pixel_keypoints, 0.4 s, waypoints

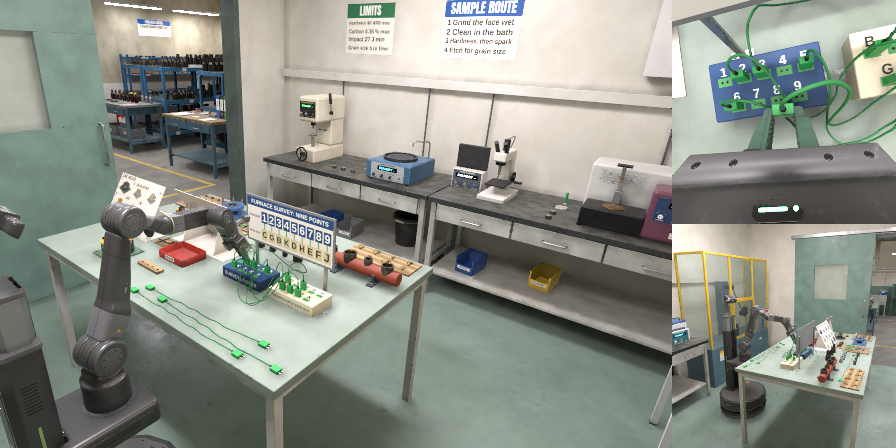R -384 128 1813, 23 69 69, 73 34 -59, 24. Base. Camera 948, 4 -93 -36

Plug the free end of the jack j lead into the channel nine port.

R402537512415560509418562518
